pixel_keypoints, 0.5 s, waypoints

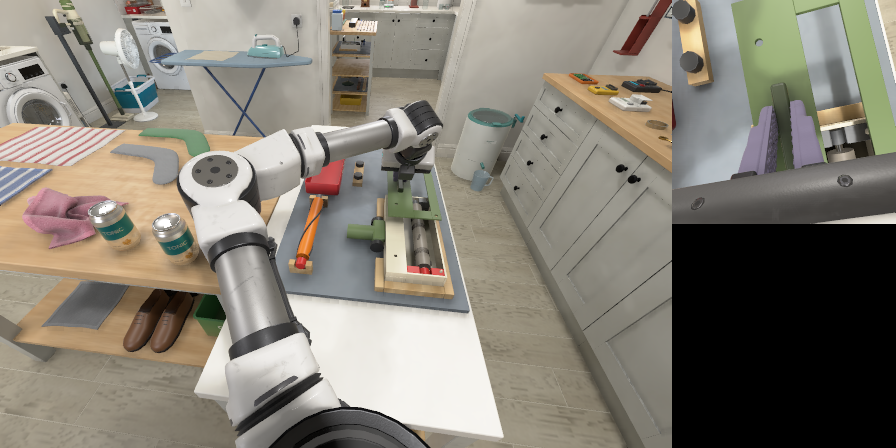R 167 -123 728, 7 26 96, 99 9 -10, 13. Base. Camera 513, 0 -73 -68

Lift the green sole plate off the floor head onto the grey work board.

R566359664557393639564394641
